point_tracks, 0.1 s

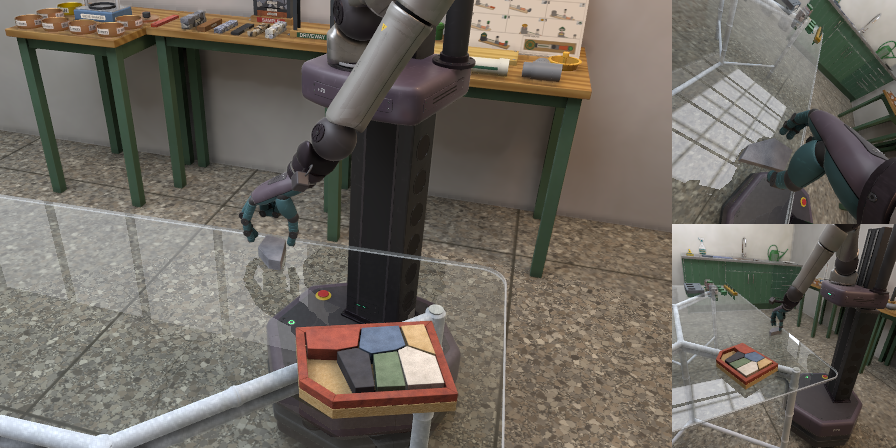R -121 24 1171, -2 86 51, -96 -15 22, 60, tips 15 9 124, 24 84 125, 7 84 125, -10 40 66, -22 39 59. Base. Camera 659, 2 -86 -51
0: (268.4, 178.1, 1.110)
1: (290.8, 238.9, 1.162)
2: (250.5, 232.3, 1.180)
3: (0.015, 0.009, 0.124)
4: (0.024, 0.084, 0.125)
5: (0.007, 0.084, 0.125)
6: (-0.010, 0.040, 0.066)
7: (-0.022, 0.039, 0.059)
base: (0.000, 0.000, 0.000)

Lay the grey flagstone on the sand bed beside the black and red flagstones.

0: (268.8, 179.9, 1.112)
1: (289.5, 240.3, 1.165)
2: (252.6, 234.2, 1.181)
3: (0.015, 0.014, 0.124)
4: (0.024, 0.079, 0.125)
5: (0.007, 0.079, 0.125)
